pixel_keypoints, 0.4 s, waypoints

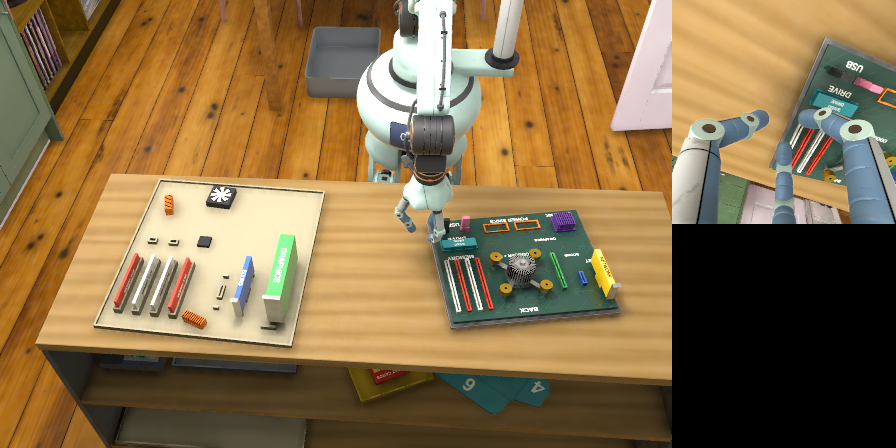R 186 7 1420, 5 67 74, 99 5 -11, 36, tips 0 -26 146, 23 13 146, -22 13 147. Base. Camera 1176, -4 -67 -74

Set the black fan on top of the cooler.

R520414533506473532535476530t500500500i500500500m500501500
